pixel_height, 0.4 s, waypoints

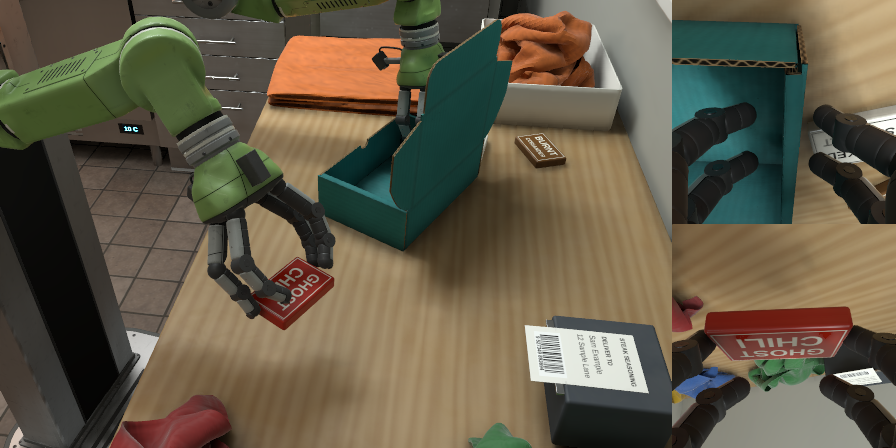R -47 474 504, 50 76 -40, 63 0 78, 81, tips 18 -51 146, 18 46 147, -18 33 146, -18 -32 146. L 157 558 934, 18 97 -17, 59 2 80, 36, tips 18 26 146, 18 -26 146, -18 -25 146, -18 26 147. Base. Camera 613, 0 63 78, 100 0 0

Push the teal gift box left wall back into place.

R292276139500500500485t500505500i499491499m500503500r500497500 L432132055497500504486t500493500i500508500m500506500r500492500 B500500500
